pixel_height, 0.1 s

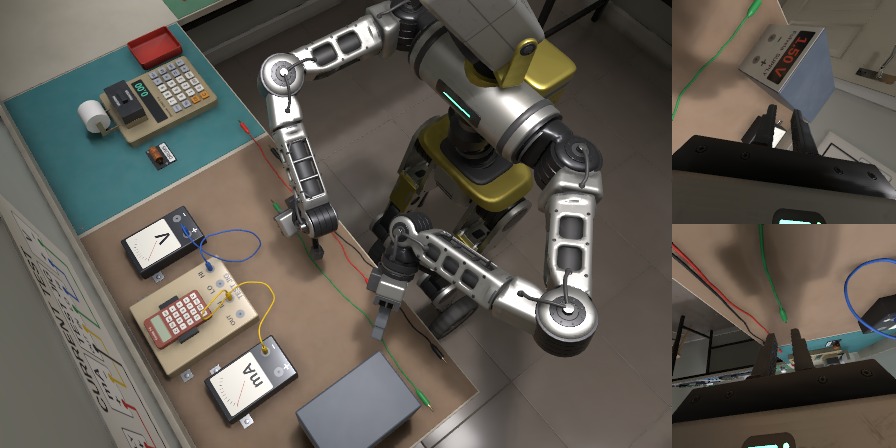R -98 1102 611, -37 76 53, -81 0 -58, 21. L 94 990 293, -24 72 -65, -25 -69 -68, 22. Base. Camera 1182, 1 89 46, 100 -1 0

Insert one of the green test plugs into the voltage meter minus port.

R288212071499500500500 L377328192500500500500 B500500500
